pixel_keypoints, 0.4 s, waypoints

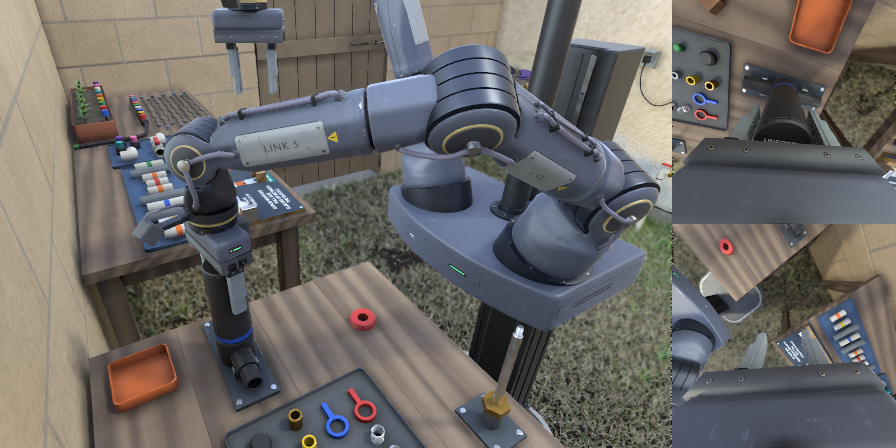R -143 -244 738, 0 86 52, -100 0 0, 50. L -166 101 627, 0 85 52, -65 -40 65, 68. Base. Camera 556, 0 -85 -52

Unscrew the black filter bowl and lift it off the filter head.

R412180499439293500400293499 L379497502394571515384628486 B501500500
